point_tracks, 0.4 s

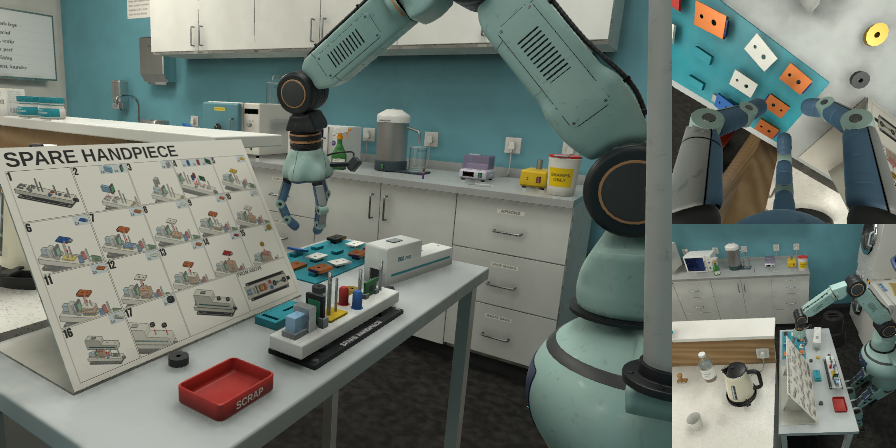R -50 -3 1038, 3 94 35, -51 32 -80, 42, tips 0 -29 147, 25 14 147, -25 15 147. Base. Camera 327, 4 -98 -22
0: (306.0, 161.6, 0.996)
1: (317.8, 216.6, 1.063)
2: (300.4, 226.5, 1.013)
3: (0.000, -0.029, 0.147)
4: (0.025, 0.014, 0.147)
5: (-0.025, 0.015, 0.147)
base: (0.000, 0.000, 0.000)

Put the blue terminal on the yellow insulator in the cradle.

0: (303.1, 162.7, 1.099)
1: (311.5, 214.0, 1.162)
2: (295.6, 221.6, 1.111)
4: (0.025, 0.015, 0.147)
5: (-0.026, 0.015, 0.147)
